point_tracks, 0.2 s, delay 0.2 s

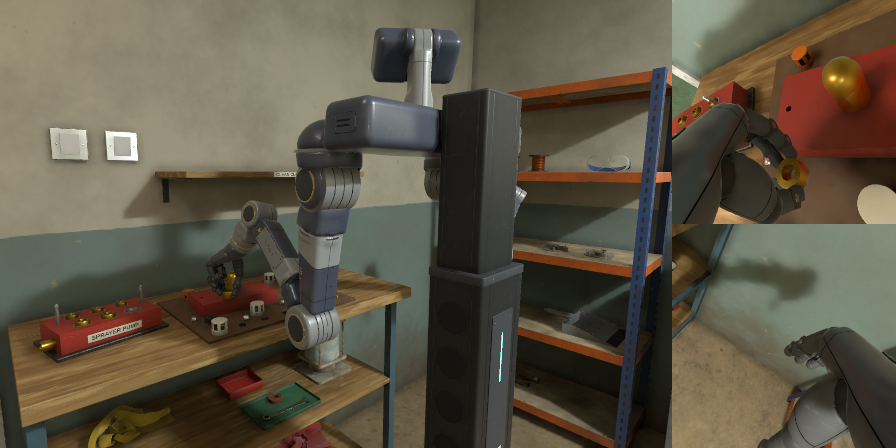R 531 94 1469, 0 99 13, -67 -10 74, 96, tips 15 -12 123, 21 106 124, 4 106 125, -13 107 122, -28 104 102. L -289 177 1044, 0 99 13, 93 5 -36, 24, tips 15 -26 125, 24 -65 126, 6 -65 126, -10 -43 56, -22 -42 50. Base. Camera 398, 0 -99 -13
0: (477.9, 216.2, 1.453)
1: (491.3, 250.2, 1.426)
2: (462.4, 245.8, 1.512)
3: (0.015, -0.012, 0.123)
4: (0.021, 0.106, 0.124)
5: (0.004, 0.106, 0.125)
6: (-0.013, 0.107, 0.122)
7: (-0.028, 0.104, 0.102)
10: (225.3, 244.9, 1.028)
11: (233.9, 290.0, 1.036)
12: (220.2, 288.2, 1.052)
13: (0.015, -0.026, 0.125)
14: (0.024, -0.065, 0.126)
15: (0.006, -0.065, 0.126)
16: (-0.010, -0.043, 0.056)
17: (-0.022, -0.042, 0.050)
base: (0.000, 0.000, 0.000)

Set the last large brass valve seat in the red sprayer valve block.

0: (478.0, 216.2, 1.453)
1: (491.3, 250.2, 1.426)
2: (462.4, 245.8, 1.512)
10: (185.5, 246.5, 0.984)
11: (192.4, 293.1, 0.996)
12: (182.9, 292.0, 1.004)
13: (0.016, -0.041, 0.121)
14: (0.023, -0.058, 0.124)
15: (0.006, -0.058, 0.123)
17: (-0.022, -0.041, 0.051)
